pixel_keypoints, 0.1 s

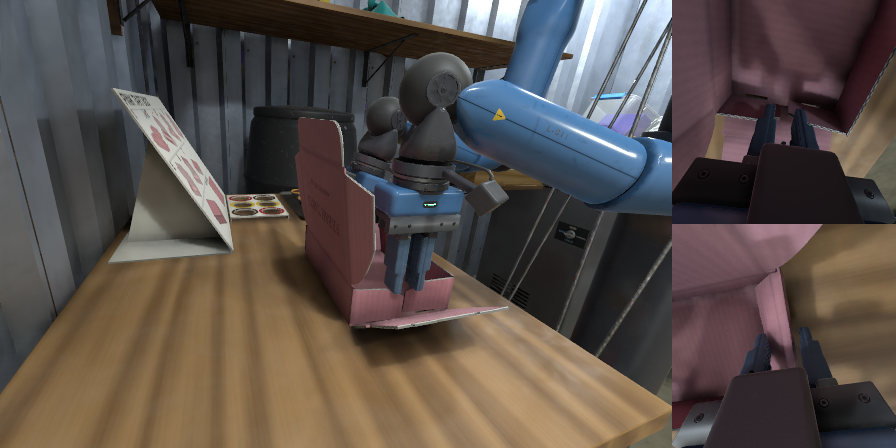R 16 19 599, -34 92 20, -33 -32 89, 35. L 88 71 403, -7 94 33, 94 -4 34, 21. Base. Camera 1068, 7 -94 -32

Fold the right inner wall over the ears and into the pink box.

R534435519509524513500510503 L581452503581583504551589501 B500500500
